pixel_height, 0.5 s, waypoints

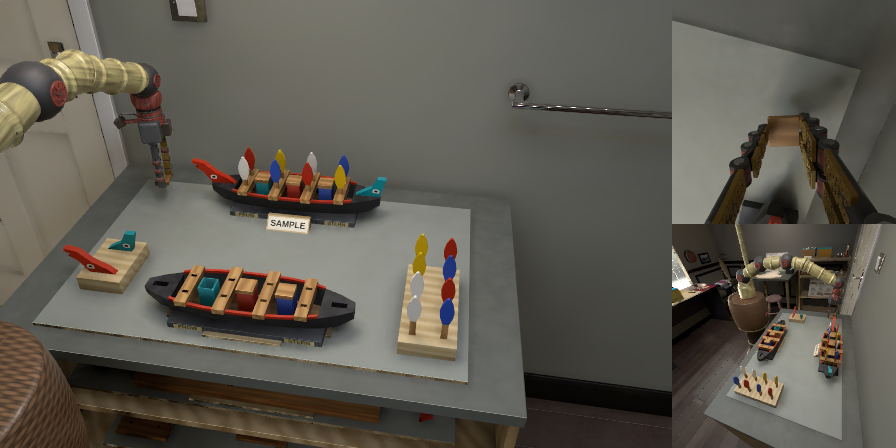R -487 873 1421, 0 100 -1, -10 1 100, 38. Base. Camera 966, -1 59 81, 100 1 0

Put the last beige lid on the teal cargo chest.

R173196134500512500492 B500500500
